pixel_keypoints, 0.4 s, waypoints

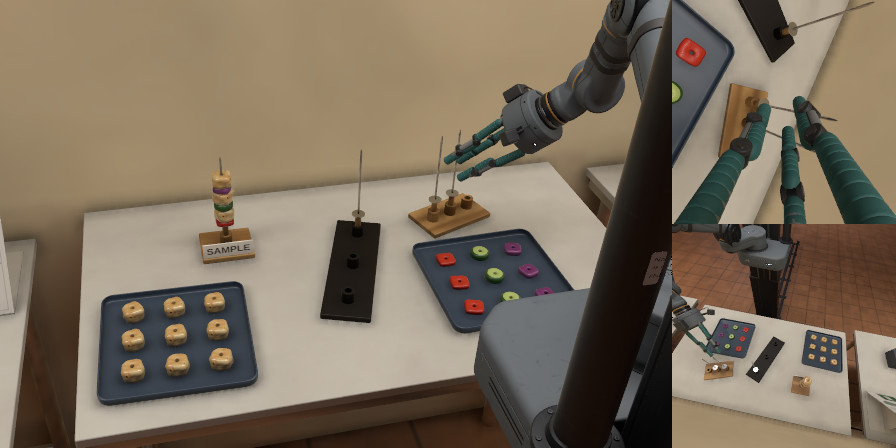R 236 -115 1491, -66 39 64, -75 -40 -53, 33. Base. Camera 939, 2 -81 -58

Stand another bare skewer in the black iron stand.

R687357518648407520630388522 B500500500
